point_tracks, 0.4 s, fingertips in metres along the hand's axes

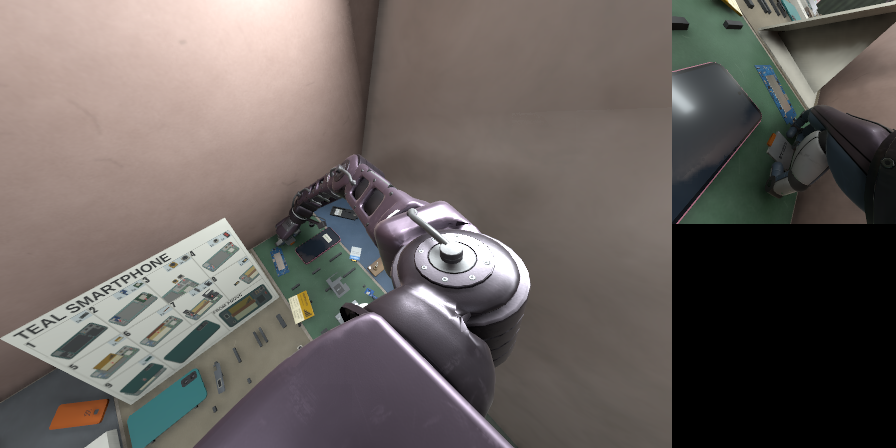R -171 57 813, -14 41 90, -76 54 -36, 24, tips 13 14 90, 13 65 91, 6 36 62, -9 34 55, -18 32 50. Base. Camera 709, 0 -55 -84
0: (286.1, 225.7, 0.705)
1: (292.9, 235.5, 0.821)
2: (282.8, 242.3, 0.805)
3 thumb: (0.013, 0.014, 0.090)
4 index: (0.013, 0.065, 0.091)
5 middle: (0.006, 0.036, 0.062)
6 ring: (-0.009, 0.034, 0.055)
7 little: (-0.018, 0.032, 0.050)
base: (0.000, 0.000, 0.000)

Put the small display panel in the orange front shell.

0: (286.1, 226.1, 0.706)
1: (292.3, 236.2, 0.821)
2: (283.9, 242.0, 0.808)
3 thumb: (0.014, 0.019, 0.090)
4 index: (0.014, 0.059, 0.091)
7 little: (-0.018, 0.033, 0.050)
